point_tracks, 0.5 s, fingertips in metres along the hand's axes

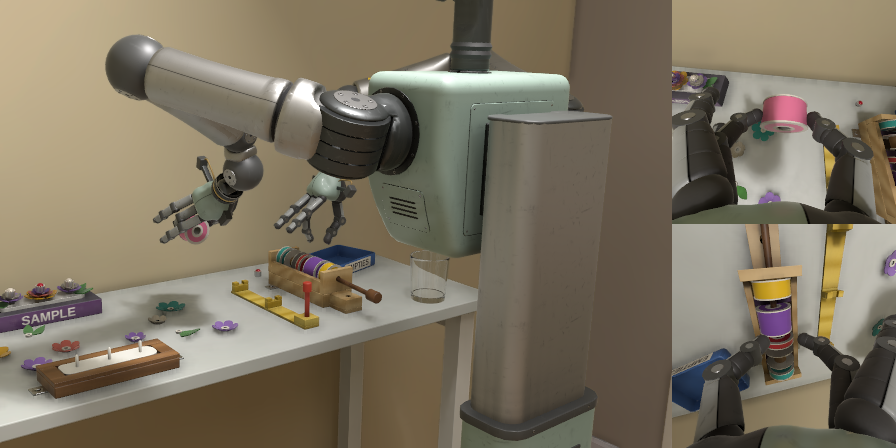R -38 27 1821, -19 98 9, -76 -9 -65, 32, tips 0 -26 145, 23 103 129, 0 24 147, -23 103 129. L -297 -1 1693, -52 43 74, 78 -13 62, 49, tips 0 35 145, 23 -78 145, 0 -32 146, -23 -78 145. Base. Camera 585, 3 -97 -23
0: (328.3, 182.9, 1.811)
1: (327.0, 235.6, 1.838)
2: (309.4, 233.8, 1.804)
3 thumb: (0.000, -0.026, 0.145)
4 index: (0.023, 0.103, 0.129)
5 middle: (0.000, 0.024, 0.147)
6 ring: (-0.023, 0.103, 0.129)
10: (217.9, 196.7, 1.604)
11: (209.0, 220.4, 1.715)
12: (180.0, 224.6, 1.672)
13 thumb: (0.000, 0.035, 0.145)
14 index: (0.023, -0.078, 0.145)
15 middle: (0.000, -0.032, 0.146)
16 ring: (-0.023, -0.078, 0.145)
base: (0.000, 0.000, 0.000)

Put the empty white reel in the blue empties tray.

0: (297.9, 183.0, 1.853)
1: (305.9, 231.9, 1.897)
2: (288.0, 234.7, 1.865)
5 middle: (0.000, 0.023, 0.146)
10: (217.4, 196.8, 1.604)
11: (205.6, 220.8, 1.709)
12: (182.6, 224.2, 1.676)
13 thumb: (0.000, 0.022, 0.143)
15 middle: (0.000, -0.010, 0.140)
